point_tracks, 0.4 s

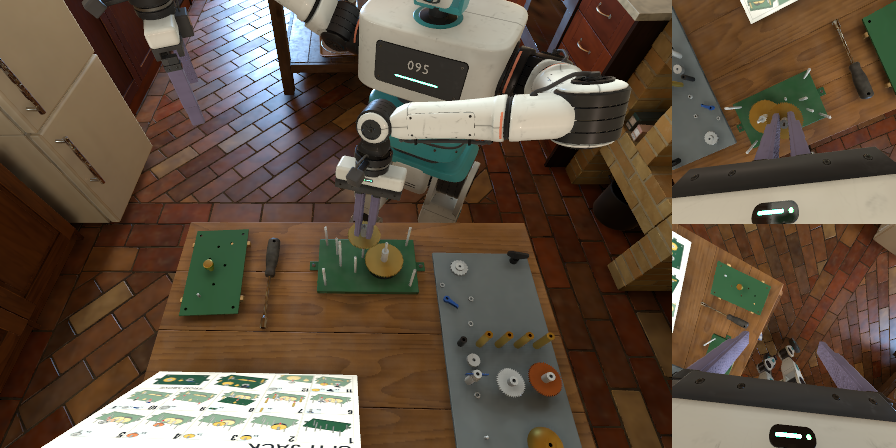R -288 -258 735, 4 56 83, -30 -79 54, 128. L 61 14 797, -4 73 68, -95 -23 20, 15. Base. Camera 812, -3 -56 -83
0: (167.8, 37.2, 0.635)
1: (196.0, 118.5, 0.695)
2: (189.6, 74.7, 0.775)
10: (368.5, 185.5, 0.716)
11: (355.4, 227.7, 0.800)
12: (370.6, 231.4, 0.794)
base: (0.000, 0.000, 0.000)

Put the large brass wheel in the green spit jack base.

0: (168.0, 37.2, 0.635)
1: (196.2, 118.5, 0.695)
2: (189.7, 74.7, 0.775)
10: (368.4, 187.0, 0.719)
11: (358.5, 229.6, 0.803)
12: (367.3, 231.7, 0.799)
